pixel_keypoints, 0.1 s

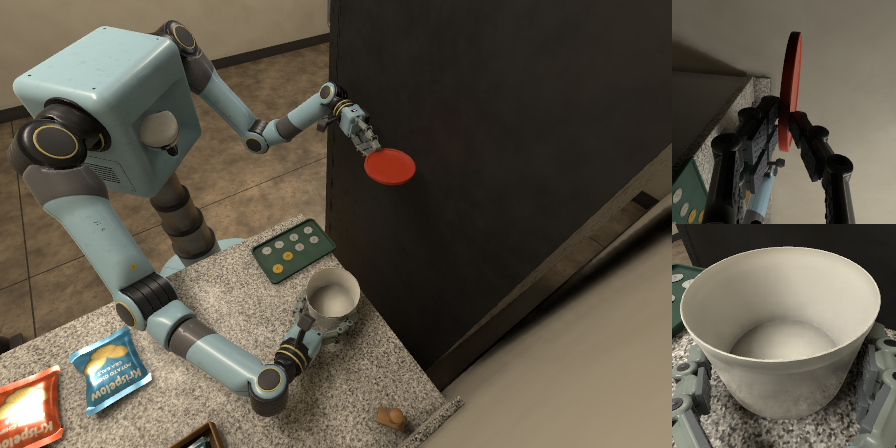R -14 190 742, 46 -47 75, 87 41 -27, 104. L 104 -194 836, 49 78 -40, 11 -51 -85, 9. Camera 1633, 4 -61 -79

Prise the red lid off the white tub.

R465677500 L515345499540385504538393495
